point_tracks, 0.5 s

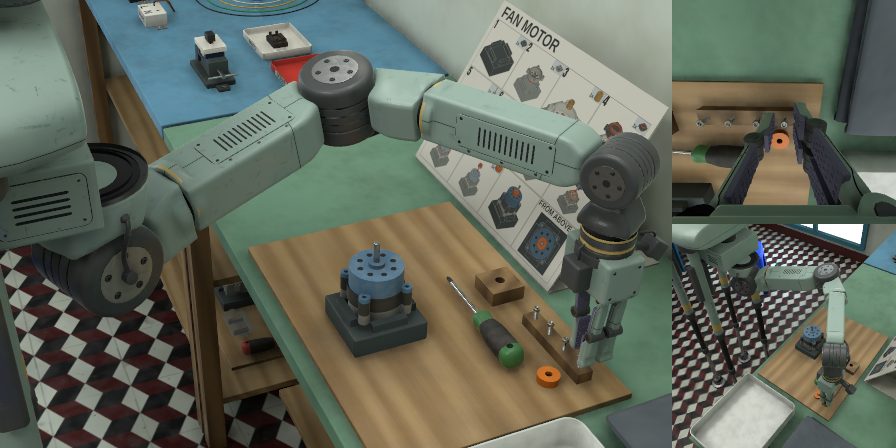R 310 146 1233, 0 83 55, 39 51 -77, 22. Base. Camera 864, 0 -83 -55
0: (601.7, 262.6, 1.167)
1: (577.1, 331.7, 1.249)
2: (596.9, 352.0, 1.217)
base: (0.000, 0.000, 0.000)

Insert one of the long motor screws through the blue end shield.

0: (600.8, 265.9, 1.170)
1: (581.4, 339.8, 1.244)
2: (590.9, 349.6, 1.228)
